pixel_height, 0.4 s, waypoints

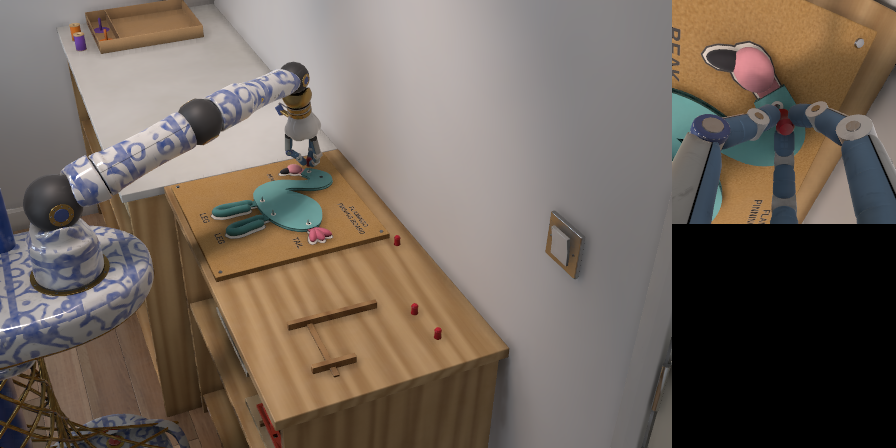R -88 1091 1905, 10 98 16, 98 -13 17, 10, tips 0 -12 146, 11 6 146, -12 7 146. Base. Camera 1151, -1 56 83, 100 2 0

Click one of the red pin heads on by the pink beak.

R308160054502500502490t499511494i488492492m514490491 B500500500
